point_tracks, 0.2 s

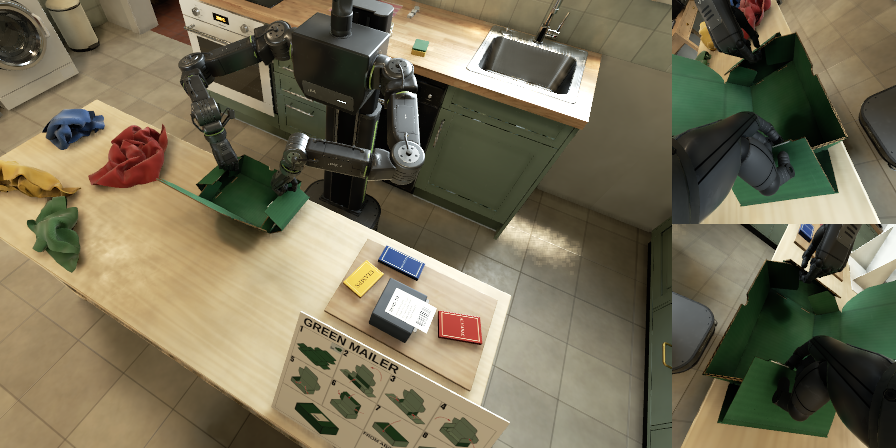R -354 -193 1185, -25 36 90, 60 79 -15, 0, tips 15 33 87, 16 48 93, 5 39 54, -9 36 47, -18 35 42. L -147 -100 1131, 27 61 75, 95 -4 -31, 0, tips 15 -36 87, 16 -49 93, 5 -38 53, -9 -36 47, -18 -35 43. Base. Camera 1769, 5 -59 -81
0: (228.0, 145.0, 1.077)
1: (227.0, 162.7, 1.186)
2: (230.3, 167.3, 1.183)
3: (0.015, 0.033, 0.087)
4: (0.016, 0.048, 0.093)
5: (0.005, 0.039, 0.054)
6: (-0.009, 0.036, 0.047)
7: (-0.018, 0.035, 0.042)
10: (273.9, 163.8, 1.042)
11: (291.7, 191.3, 1.128)
12: (285.9, 191.7, 1.134)
13: (0.015, -0.036, 0.087)
14: (0.016, -0.049, 0.093)
15: (0.005, -0.038, 0.053)
16: (-0.009, -0.036, 0.047)
17: (-0.018, -0.035, 0.043)
base: (0.000, 0.000, 0.000)

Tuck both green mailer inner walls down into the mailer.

0: (228.7, 146.5, 1.078)
1: (228.0, 164.1, 1.188)
2: (231.3, 168.7, 1.185)
3: (0.014, 0.031, 0.088)
4: (0.016, 0.049, 0.093)
6: (-0.009, 0.035, 0.047)
10: (272.5, 163.8, 1.045)
11: (290.3, 191.2, 1.131)
12: (284.5, 191.6, 1.138)
13: (0.015, -0.034, 0.087)
14: (0.016, -0.050, 0.093)
15: (0.005, -0.037, 0.052)
16: (-0.009, -0.035, 0.047)
17: (-0.018, -0.034, 0.044)
